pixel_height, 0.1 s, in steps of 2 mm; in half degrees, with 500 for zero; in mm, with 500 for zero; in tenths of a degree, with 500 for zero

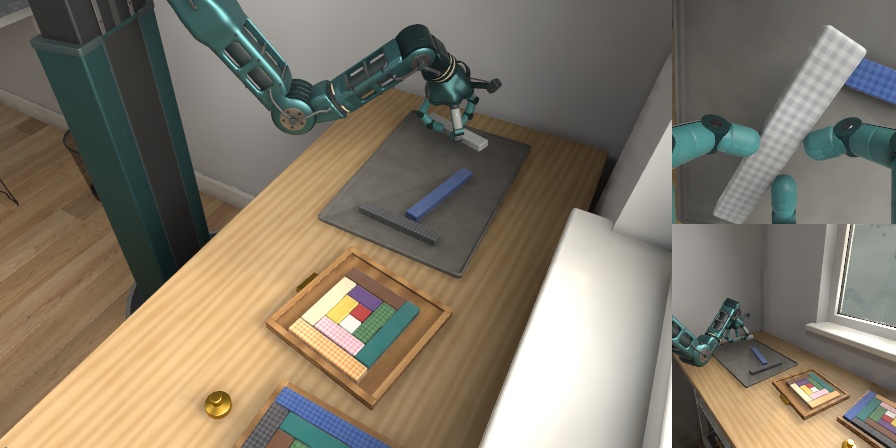R 254 647 936, 22 98 0, -80 18 -58, 34, tips 0 -27 137, 21 12 135, -21 12 136. Base. Camera 1473, 0 70 71, 100 0 0

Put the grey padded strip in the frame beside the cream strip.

R439141418502518490485t500504498i498499498m502499498 B500500500
